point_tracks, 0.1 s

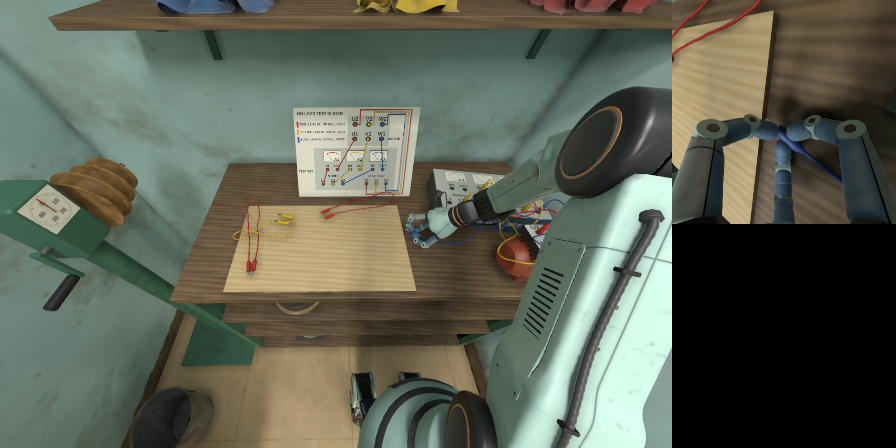R 256 28 747, -51 31 80, 75 62 24, 12, tips 0 -16 132, 11 6 132, -12 6 132. Base. Camera 1521, 0 -60 -80
0: (444.1, 220.0, 0.651)
1: (408.4, 228.5, 0.743)
2: (414.8, 234.3, 0.751)
3: (0.000, -0.016, 0.132)
4: (0.011, 0.006, 0.132)
5: (-0.012, 0.006, 0.132)
base: (0.000, 0.000, 0.000)

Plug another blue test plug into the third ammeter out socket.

0: (444.1, 219.9, 0.651)
1: (408.8, 228.7, 0.744)
2: (414.5, 233.9, 0.750)
3: (0.000, -0.016, 0.133)
4: (0.010, 0.006, 0.132)
5: (-0.011, 0.006, 0.132)
